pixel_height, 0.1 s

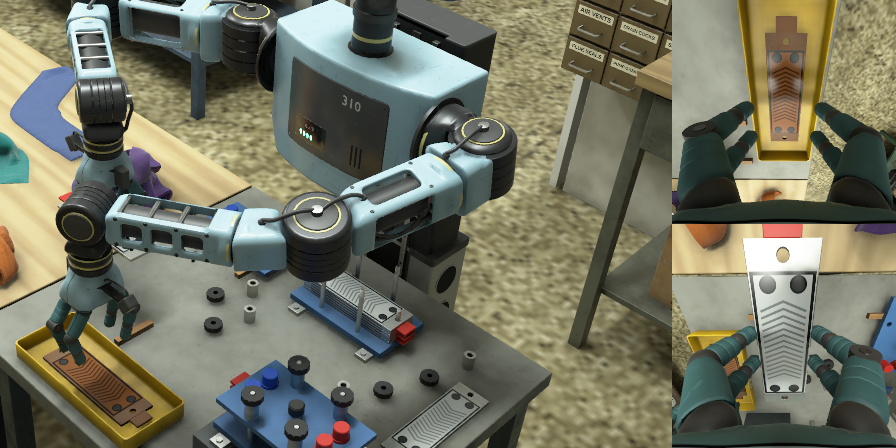R -277 987 1341, 0 100 0, 68 0 73, 53, tips 19 -35 131, 19 35 131, -19 35 131, -19 -35 131. L -257 1032 1120, 0 100 0, -67 0 -74, 62, tips 18 40 131, 19 -39 131, -19 -39 131, -19 39 131. Base. Camera 1125, 5 58 81, 100 -9 0

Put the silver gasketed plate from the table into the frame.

R107221138500500500485t500508499i500486498m500486498r500514498 L097314132500500499501t500499500i500500500m500500500r500500500 B500500500
